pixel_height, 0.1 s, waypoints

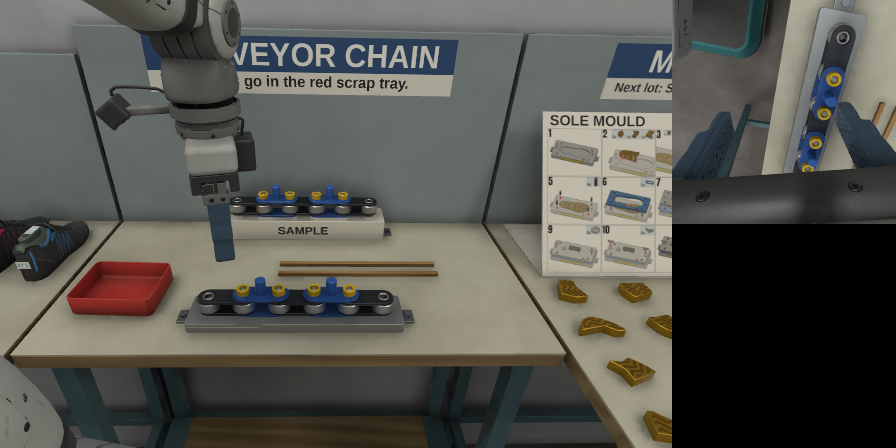R -130 255 425, 0 100 0, -28 0 96, 80. Camera 457, 1 50 87, 100 -2 0

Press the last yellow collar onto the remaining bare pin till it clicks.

done
